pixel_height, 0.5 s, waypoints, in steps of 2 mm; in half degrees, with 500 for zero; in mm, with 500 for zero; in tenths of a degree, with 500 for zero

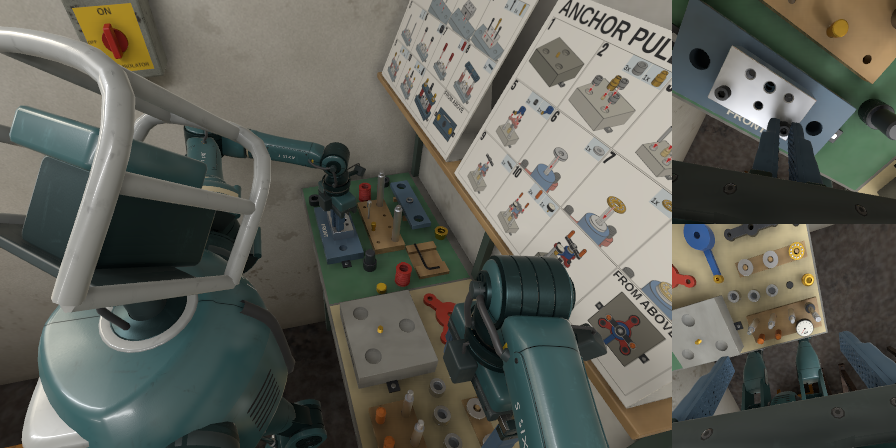R 152 483 198, 0 100 0, 16 0 -99, 110. L -18 711 744, 0 100 0, 53 0 -85, 11. Base. Camera 1605, -2 69 72, 100 3 0

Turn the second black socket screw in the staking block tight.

R470392561 L337223447499629500489 B500500500
